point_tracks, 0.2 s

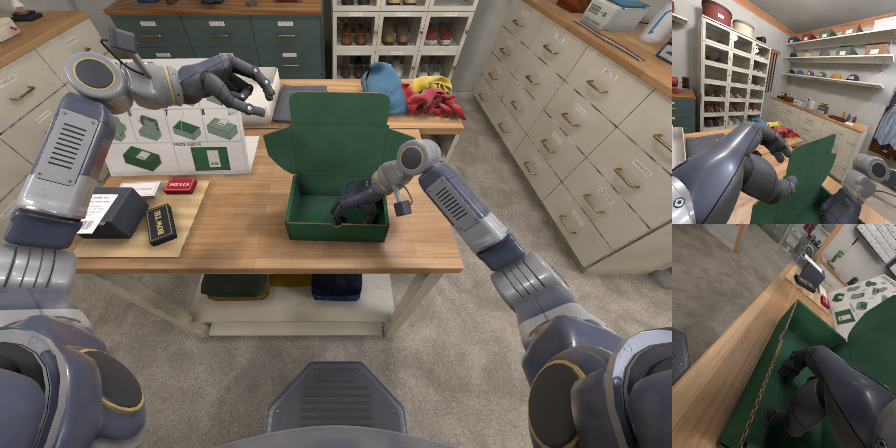R 46 -6 653, 0 58 81, -100 -8 6, 46, tips 15 15 124, 24 77 124, 6 75 124, -10 42 59, -22 40 54. L -139 -233 479, 83 39 39, -31 91 -26, 26, tips 15 -26 124, 24 -67 125, 7 -67 125, -10 -40 66, -21 -40 59. Base. Head 0 54. Camera 542, 0 -59 -81
0: (355.7, 188.7, 0.555)
1: (365.4, 221.8, 0.651)
2: (340.0, 219.8, 0.655)
3: (0.015, 0.015, 0.124)
4: (0.024, 0.077, 0.124)
5: (0.006, 0.075, 0.124)
6: (-0.010, 0.042, 0.059)
7: (-0.022, 0.040, 0.054)
10: (195.4, 59.2, 0.432)
11: (256.8, 109.8, 0.473)
12: (266.3, 90.6, 0.485)
13: (0.015, -0.026, 0.124)
14: (0.024, -0.067, 0.125)
15: (0.007, -0.067, 0.125)
16: (-0.010, -0.040, 0.066)
17: (-0.021, -0.040, 0.059)
base: (0.000, 0.000, 0.000)
head: (0.001, 0.944)

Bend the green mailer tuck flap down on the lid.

0: (355.9, 193.9, 0.569)
1: (362.4, 225.4, 0.665)
2: (343.2, 223.9, 0.668)
3: (0.015, 0.022, 0.124)
4: (0.023, 0.074, 0.125)
5: (0.006, 0.075, 0.125)
7: (-0.021, 0.040, 0.054)
10: (200.8, 59.6, 0.448)
11: (262.7, 102.1, 0.479)
12: (270.2, 84.6, 0.495)
13: (0.014, -0.026, 0.124)
14: (0.024, -0.067, 0.124)
head: (-0.001, 0.943)
